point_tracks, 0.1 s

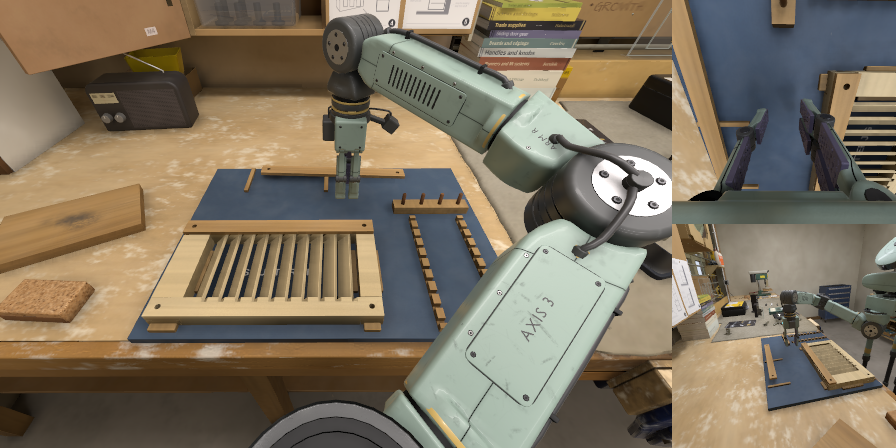R 22 -84 584, -2 72 69, 1 69 -72, 40. Base. Head 0 44. Camera 434, 0 -72 -69
0: (348.4, 125.6, 0.501)
1: (345.1, 173.6, 0.606)
2: (346.0, 190.8, 0.562)
base: (0.000, 0.000, 0.000)
head: (0.001, 0.767)

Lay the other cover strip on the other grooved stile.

0: (360.6, 113.7, 0.538)
1: (355.0, 160.5, 0.643)
2: (356.8, 176.0, 0.600)
head: (0.002, 0.767)
